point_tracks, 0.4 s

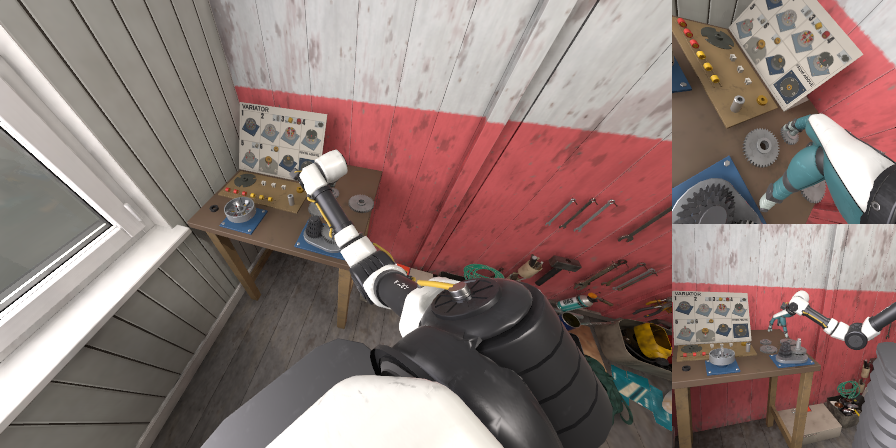R -49 -104 821, -1 66 75, -19 -74 64, 96, tips 15 -12 123, 23 106 124, 6 107 125, -10 40 66, -21 39 59. Base. Head -36 48. Camera 1490, 1 -66 -75
0: (320.5, 167.0, 0.731)
1: (324.2, 205.7, 0.784)
2: (319.3, 184.8, 0.859)
3: (0.015, -0.012, 0.123)
4: (0.023, 0.106, 0.124)
5: (0.006, 0.107, 0.125)
6: (-0.010, 0.040, 0.066)
7: (-0.021, 0.039, 0.059)
base: (0.000, 0.000, 0.000)
head: (-0.637, 0.836)

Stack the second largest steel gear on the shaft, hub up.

0: (317.1, 173.3, 0.804)
1: (322.0, 207.9, 0.859)
2: (315.1, 188.5, 0.931)
3: (0.015, -0.013, 0.123)
6: (-0.010, 0.040, 0.065)
